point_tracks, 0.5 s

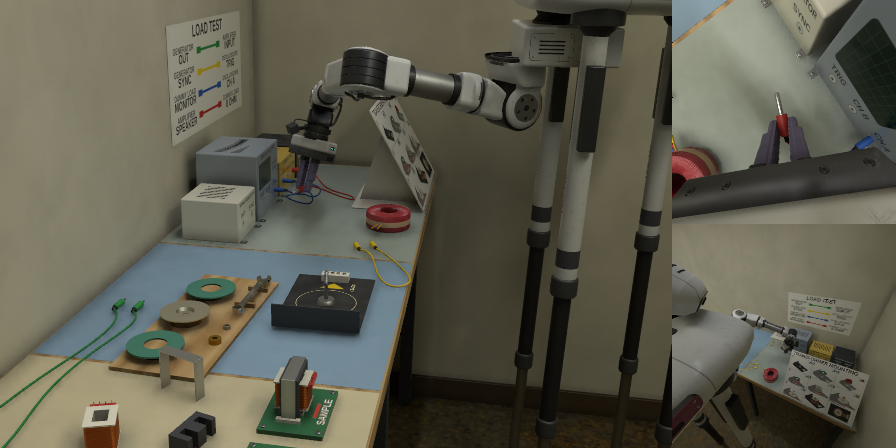R -80 -97 1977, -23 97 9, -84 -24 48, 13. Base. Camera 640, 1 -95 -33
0: (314.1, 138.2, 1.967)
1: (308.7, 186.2, 1.969)
2: (297.8, 183.3, 1.985)
base: (0.000, 0.000, 0.000)

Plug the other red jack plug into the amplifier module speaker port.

0: (326.8, 109.4, 2.039)
1: (313.2, 153.5, 2.061)
2: (309.0, 150.9, 2.075)
